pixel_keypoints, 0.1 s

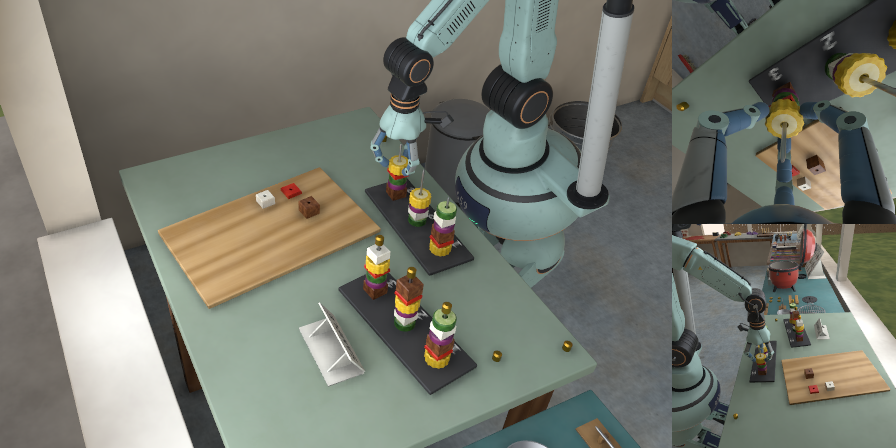R 139 -136 1528, 0 70 71, -57 59 -58, 41, tips 0 -28 146, 25 15 146, -25 15 146. Base. Camera 1054, 2 -73 -69

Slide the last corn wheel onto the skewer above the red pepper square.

R566333494571385498553414491t500488500i510505500m490505500 B500500500
